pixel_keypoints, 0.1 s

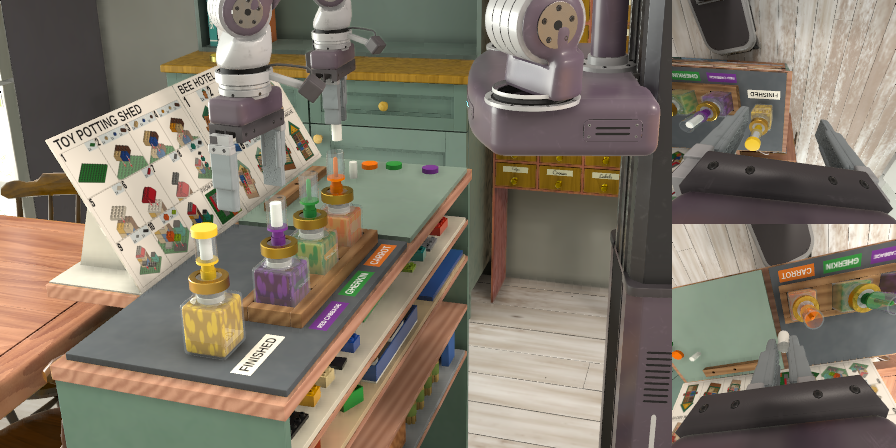R -1 -193 1685, 5 93 36, -36 36 -86, 17. L -106 -45 1191, 4 93 36, -48 33 -81, 94. Base. Camera 1534, -4 -93 -36

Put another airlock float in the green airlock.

R487238469493338467487344470 L409306500390466500440425500 B500500500
